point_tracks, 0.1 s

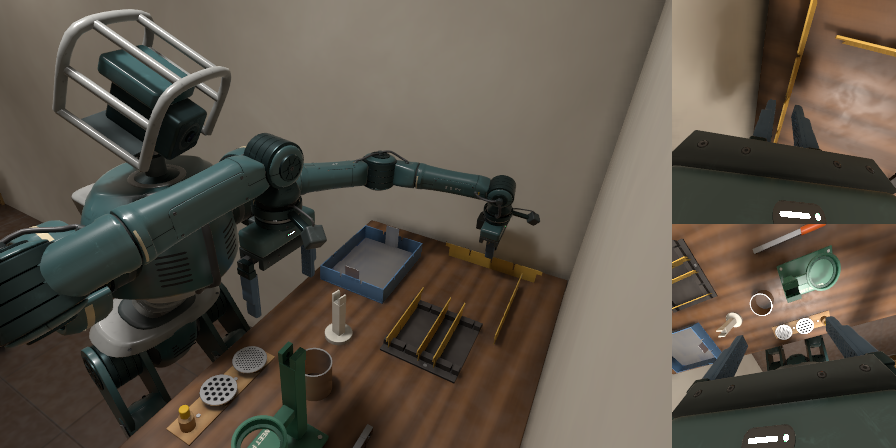R -82 97 684, -1 86 51, -60 41 -69, 110. L 421 70 1209, 13 71 69, -51 64 -57, 24. Base. Camera 741, 1 -86 -51
0: (276.9, 218.6, 0.622)
1: (308.9, 266.1, 0.728)
2: (250.6, 308.9, 0.639)
10: (495.9, 216.9, 1.126)
11: (487.8, 254.3, 1.197)
12: (492.9, 243.4, 1.222)
base: (0.000, 0.000, 0.000)

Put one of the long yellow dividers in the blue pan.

0: (276.9, 218.4, 0.622)
1: (308.9, 266.0, 0.729)
2: (250.6, 308.8, 0.639)
10: (495.0, 220.5, 1.133)
11: (487.1, 257.5, 1.203)
12: (492.2, 246.6, 1.228)
